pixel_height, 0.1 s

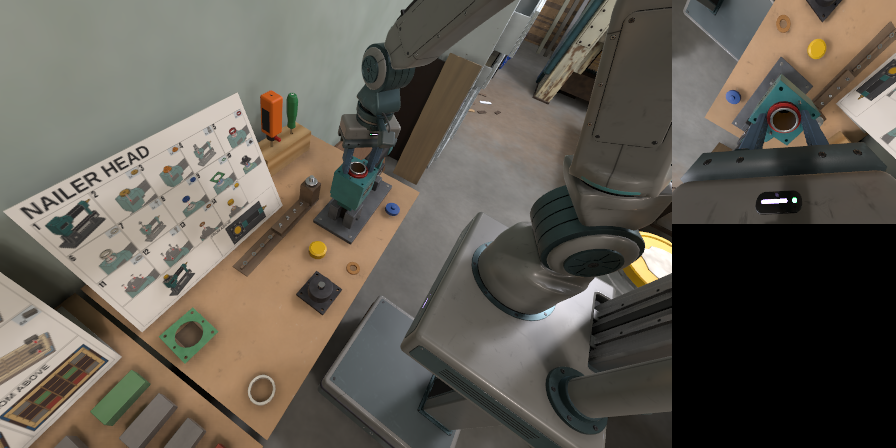R 123 453 504, 0 100 0, -97 0 -23, 48. Base. Camera 650, 13 79 59, 99 -16 0

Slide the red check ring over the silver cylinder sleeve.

R357166197500500500515 B500500500
